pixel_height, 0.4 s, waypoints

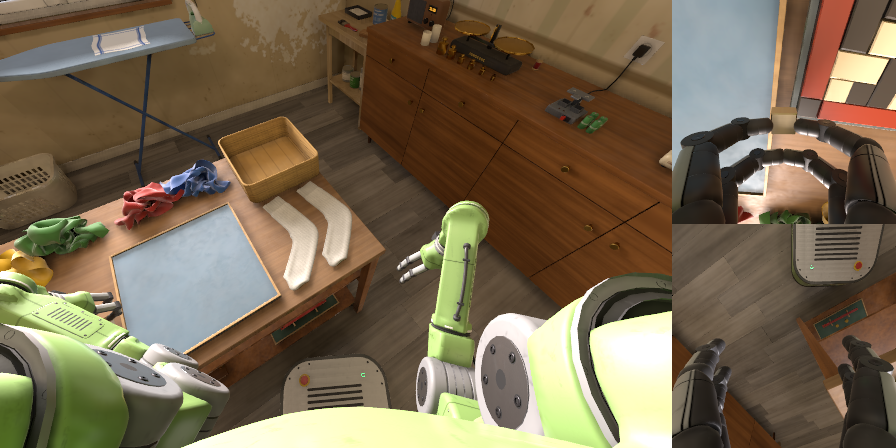R 260 671 278, 0 100 0, -100 0 -8, 126, tips 18 -74 147, 18 74 147, -18 74 147, -18 -74 147. L -610 685 157, -9 99 11, -76 0 -64, 20, tips 18 17 131, 18 -19 131, -18 -6 131, -18 6 130. Base. Camera 743, 0 84 55, 100 0 0

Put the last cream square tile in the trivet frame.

R426271071500500500500 L090359057499508499485t500493496i500511495m500509494r500490494 B500500500
